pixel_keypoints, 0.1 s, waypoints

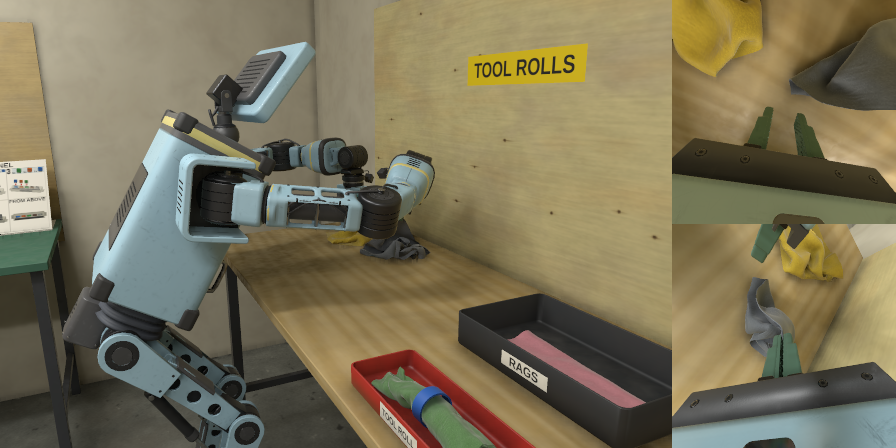R 192 -26 1602, -11 63 77, 24 -74 63, 2. L 58 -1 1681, 3 97 23, 62 16 -77, 31. Base. Camera 501, -2 -97 -24

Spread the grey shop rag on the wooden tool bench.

R571441501561489497564479501 L517447502526504506511502498 B500500500
